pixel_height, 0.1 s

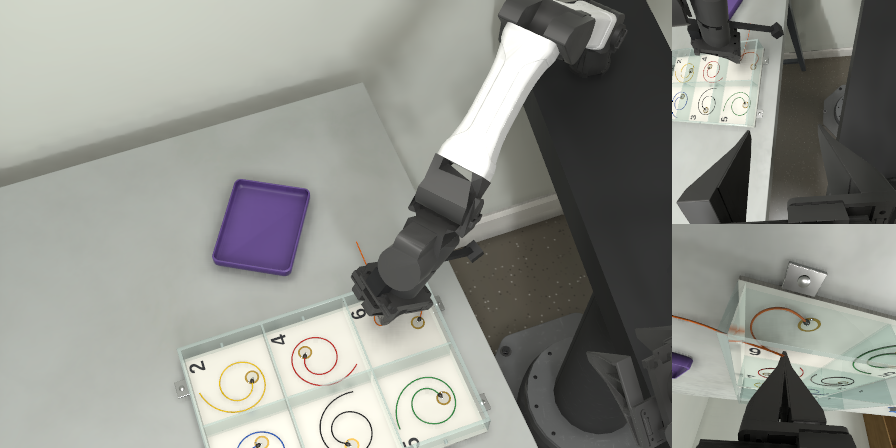R 39 1211 595, -49 83 -26, 49 1 -87, 0. L 304 1037 472, -44 80 42, 85 22 47, 75. Camera 1237, -2 85 53, 100 3 0

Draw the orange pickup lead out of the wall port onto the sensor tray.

R391322046498500503500 L619344199
